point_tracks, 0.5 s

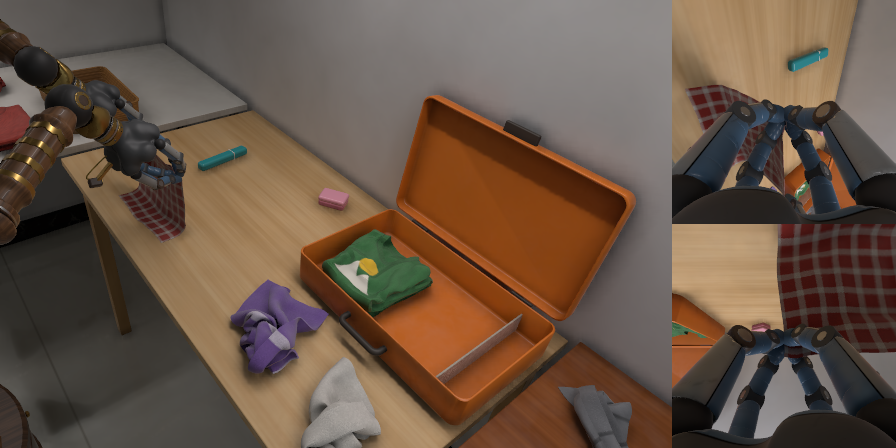R -371 -117 1206, 46 37 81, 1 -91 41, 3, tips 0 -10 177, 10 0 177, 1 12 178, -7 1 175. L -510 -233 1338, 46 36 81, 1 -91 40, 0, tips 0 10 177, 10 1 176, 1 -10 177, -11 1 177. Base. Camera 850, 8 -79 -61
0: (135.0, 147.3, 1.109)
1: (174.4, 176.6, 1.201)
2: (175.7, 168.1, 1.210)
3: (0.000, -0.010, 0.177)
4: (0.010, 0.000, 0.177)
5: (0.001, 0.012, 0.178)
6: (-0.007, 0.001, 0.175)
10: (98.0, 107.0, 1.240)
11: (137.3, 129.2, 1.342)
12: (136.0, 135.7, 1.334)
13: (0.000, 0.010, 0.177)
14: (0.010, 0.001, 0.176)
15: (0.001, -0.010, 0.177)
16: (-0.011, 0.001, 0.177)
base: (0.000, 0.000, 0.000)

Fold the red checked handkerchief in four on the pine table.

0: (149.9, 155.1, 1.140)
1: (187.3, 182.4, 1.233)
2: (188.3, 175.0, 1.241)
3: (0.000, 0.009, 0.165)
4: (-0.018, 0.000, 0.157)
5: (0.000, -0.018, 0.156)
6: (0.017, 0.000, 0.157)
10: (112.0, 114.7, 1.271)
11: (149.4, 135.8, 1.373)
12: (148.2, 142.2, 1.365)
13: (0.000, -0.009, 0.165)
14: (-0.017, 0.000, 0.156)
15: (0.000, 0.019, 0.156)
16: (0.019, 0.000, 0.155)
